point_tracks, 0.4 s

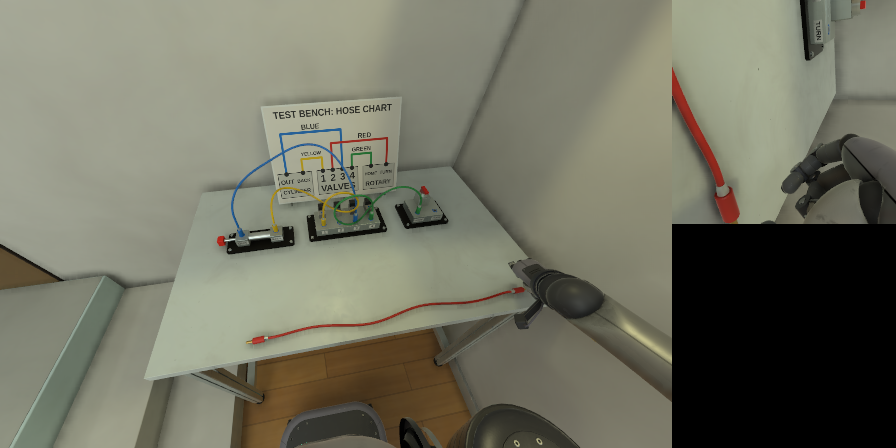R 466 146 582, 55 48 68, -18 -73 66, 15, tips 14 20 91, 14 59 92, 5 37 63, -8 34 55. Base. Camera 580, 0 -67 -74
0: (524.3, 264.6, 0.500)
1: (529.2, 288.8, 0.571)
2: (519.3, 276.2, 0.594)
3: (0.014, 0.020, 0.091)
4: (0.014, 0.059, 0.092)
5: (0.005, 0.037, 0.063)
6: (-0.008, 0.034, 0.055)
base: (0.000, 0.000, 0.000)

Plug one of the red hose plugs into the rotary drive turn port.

0: (523.2, 267.5, 0.515)
1: (528.2, 290.8, 0.585)
2: (518.5, 278.3, 0.608)
